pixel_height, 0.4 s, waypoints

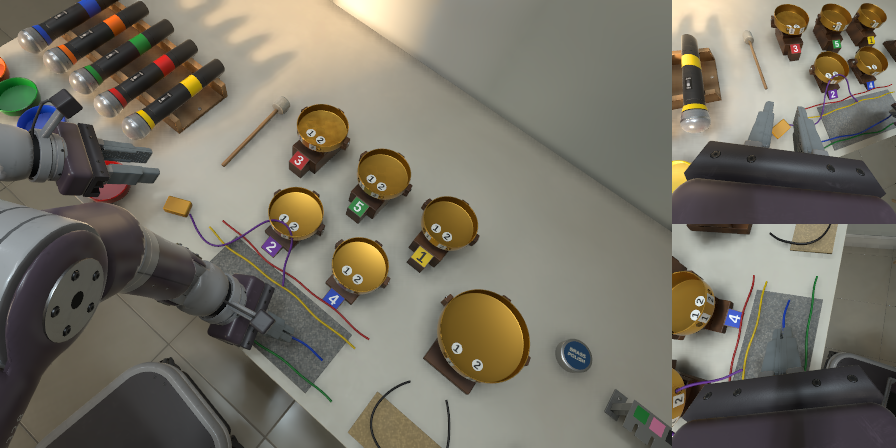R -20 698 111, 60 78 -19, -32 2 -95, 2. L -245 600 350, 69 65 33, 44 -1 -90, 30. Camera 749, 9 91 40, 100 -10 0

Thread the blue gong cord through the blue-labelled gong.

R273319068503458495499 L144164149
